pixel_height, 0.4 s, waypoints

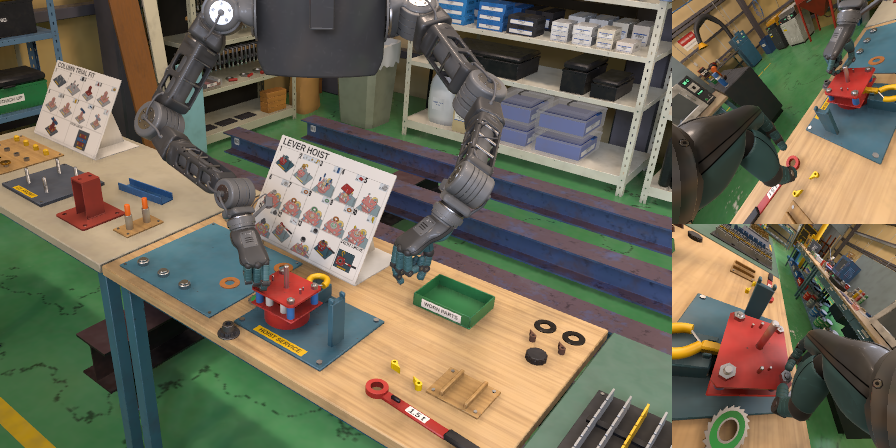R -163 862 1331, 0 100 0, 41 0 -91, 11, tips 18 28 106, 17 66 108, 7 43 69, -10 40 61. L 168 732 1177, 0 100 1, 93 -1 37, 17, tips 15 -25 125, 15 -70 125, 6 -43 74, -10 -40 66. Base. Camera 947, 1 46 89, 100 -2 0

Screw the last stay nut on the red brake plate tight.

R257285085500423499501t500499501i500500500m499500505r500500504 L410275215t500500500i500501500m500500500r500500500 B500500500
